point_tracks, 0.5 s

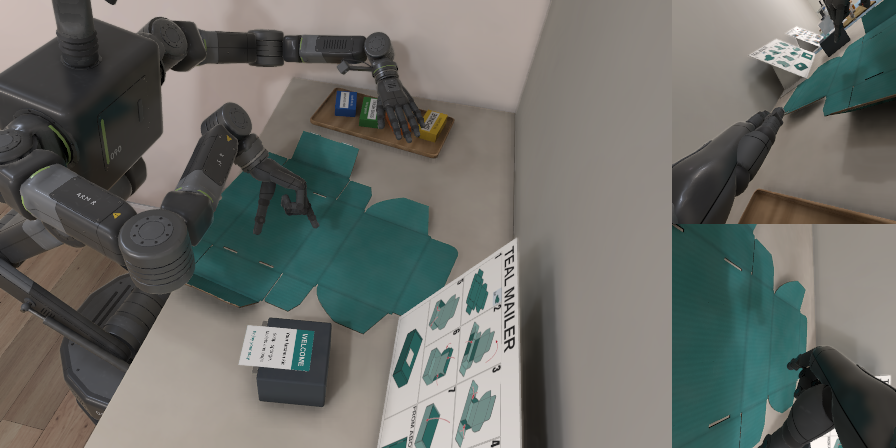R -96 3 1098, 5 99 16, 94 -10 32, 71, tips 15 -12 123, 15 105 124, 6 44 75, -10 40 66, -22 39 59. L 139 -219 1392, 11 91 40, -21 -37 90, 28, tips 55 -104 74, 27 -143 97, 4 -150 106, -18 -145 98, -40 -123 85. Base. Camera 1674, 4 -70 -71
0: (282.0, 163.2, 1.078)
1: (263.2, 227.0, 1.083)
2: (308.4, 222.2, 1.112)
3: (0.015, -0.012, 0.123)
4: (0.015, 0.105, 0.124)
5: (0.006, 0.044, 0.075)
6: (-0.010, 0.040, 0.066)
7: (-0.022, 0.039, 0.059)
10: (387.3, 86.4, 1.344)
11: (387.9, 132.9, 1.414)
12: (393.7, 137.3, 1.370)
13: (0.055, -0.104, 0.074)
14: (0.027, -0.143, 0.097)
15: (0.004, -0.150, 0.106)
16: (-0.018, -0.145, 0.098)
17: (-0.040, -0.123, 0.085)
base: (0.000, 0.000, 0.000)

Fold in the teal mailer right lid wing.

0: (327.4, 203.9, 1.009)
1: (286.4, 260.0, 1.027)
2: (334.1, 270.9, 1.042)
3: (0.016, -0.012, 0.123)
7: (-0.021, 0.039, 0.059)
10: (387.4, 86.6, 1.344)
11: (388.0, 133.1, 1.414)
12: (393.9, 137.5, 1.371)
13: (0.055, -0.104, 0.075)
15: (0.004, -0.153, 0.102)
